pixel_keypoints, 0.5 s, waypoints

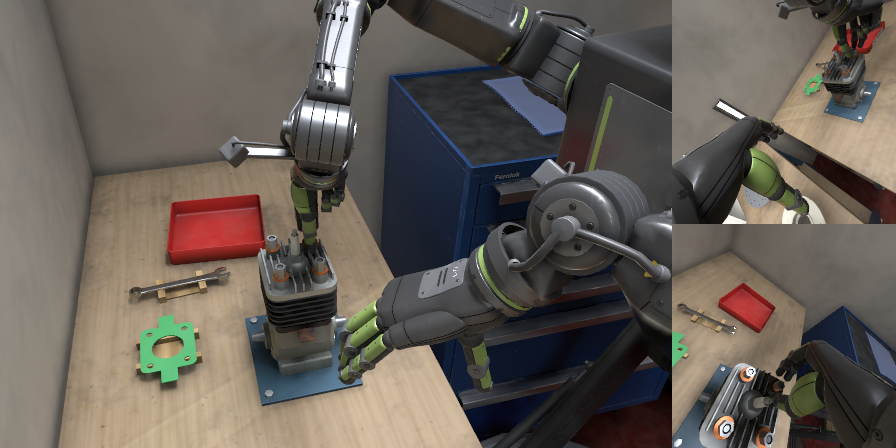R -39 8 859, 1 84 54, -11 -54 84, 23, tips 15 28 124, 23 66 126, 6 66 125, -10 40 66, -21 39 59. L 77 132 560, 1 82 58, 96 16 -23, 96, tips 15 12 123, 21 -106 124, 4 -106 125, -13 -107 122, -28 -104 102. Base. Camera 706, 0 -82 -57

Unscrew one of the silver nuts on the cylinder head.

R469395503473519505471498500t500500499i500500500m500500500r500500500l501500501 L592561500 B500500500
